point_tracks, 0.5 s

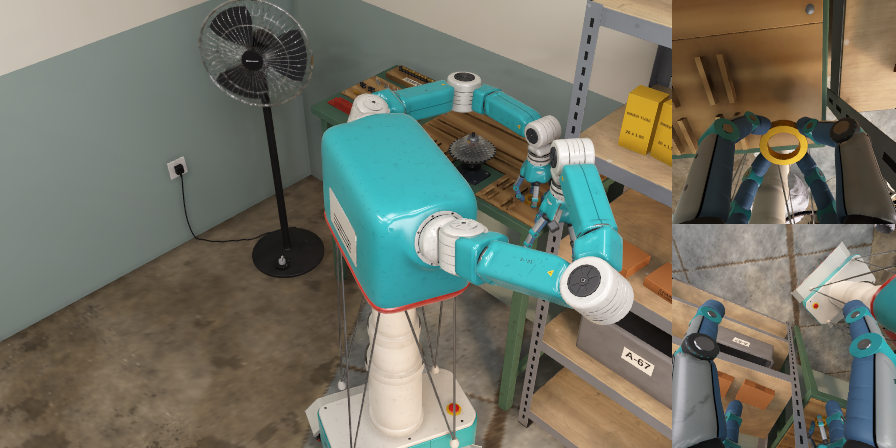R 462 35 1479, 6 77 64, -31 -59 74, 126, tips 0 -73 123, 72 0 123, 0 72 123, -72 0 123. L 536 -70 1919, 7 76 64, 98 7 -19, 37, tips 0 24 123, 25 0 123, 0 -26 123, -25 0 123. Base. Camera 1263, -7 -77 -64
0: (563.9, 194.2, 1.402)
1: (575.4, 261.7, 1.425)
2: (537.3, 219.0, 1.533)
3: (0.000, -0.073, 0.123)
4: (0.072, 0.000, 0.123)
5: (0.000, 0.072, 0.123)
6: (-0.072, 0.000, 0.123)
10: (537.4, 161.0, 1.842)
11: (543.0, 197.8, 1.914)
12: (521.5, 196.5, 1.925)
13: (0.000, 0.024, 0.123)
14: (0.025, 0.000, 0.123)
15: (0.000, -0.026, 0.123)
16: (-0.025, 0.000, 0.123)
base: (0.000, 0.000, 0.000)

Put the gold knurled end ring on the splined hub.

0: (563.7, 194.3, 1.402)
1: (575.3, 261.7, 1.425)
2: (537.3, 219.0, 1.533)
10: (525.6, 120.7, 1.819)
11: (527.3, 156.7, 1.902)
12: (514.4, 161.3, 1.890)
13: (0.000, 0.014, 0.119)
14: (0.012, 0.000, 0.118)
15: (0.000, -0.012, 0.117)
16: (-0.012, 0.000, 0.117)
